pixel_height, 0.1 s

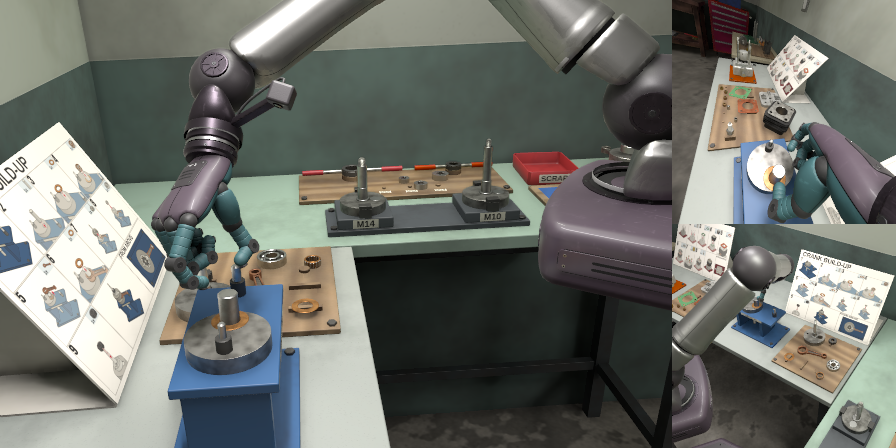R -131 316 590, 26 94 -20, -52 -3 -85, 30, tips 15 15 107, 16 78 108, 6 43 74, -10 42 64, -21 39 58. Base. Camera 491, -1 40 92, 100 4 0

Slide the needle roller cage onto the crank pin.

R224275181500500500501t500500500i500500500m500500500r500500501l500500501 B500500500
